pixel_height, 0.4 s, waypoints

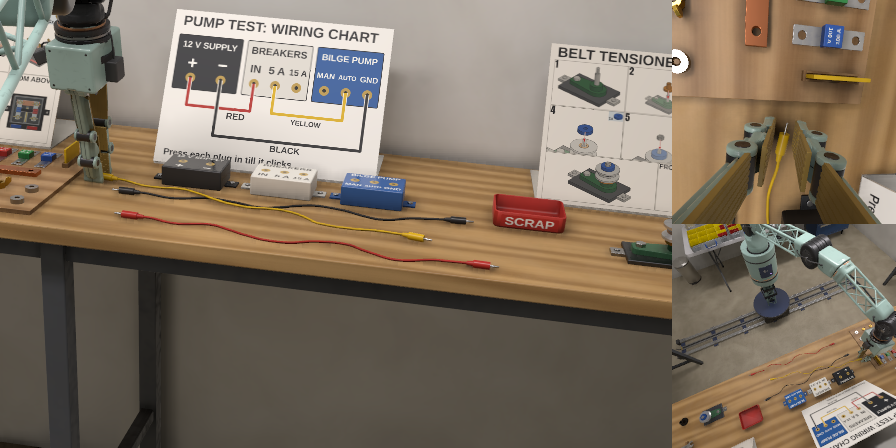R -384 560 1603, 3 99 16, 20 -16 97, 23. Camera 586, 3 37 93, 100 -7 0

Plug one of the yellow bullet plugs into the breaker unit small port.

R101155045504500531500
